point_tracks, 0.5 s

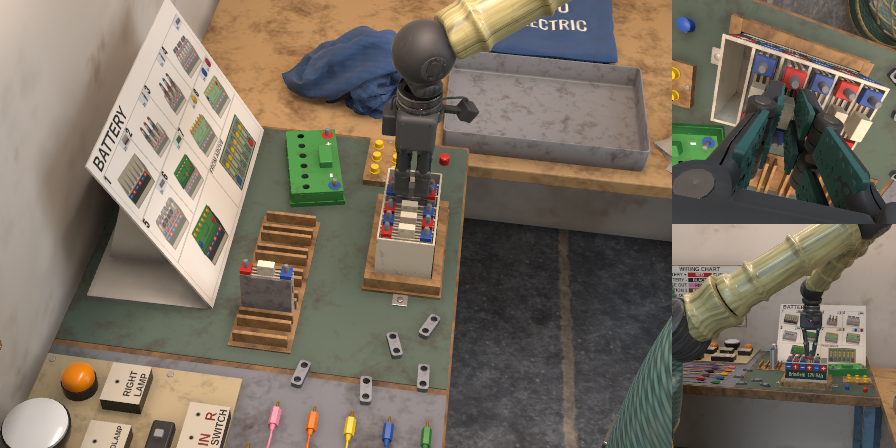R 114 -65 1488, -1 71 70, -14 69 -71, 12. Camera 1133, 2 -71 -70
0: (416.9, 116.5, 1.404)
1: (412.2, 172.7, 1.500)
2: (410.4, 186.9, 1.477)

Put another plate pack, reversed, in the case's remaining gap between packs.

0: (416.8, 121.9, 1.411)
1: (412.0, 178.0, 1.506)
2: (410.4, 191.1, 1.485)
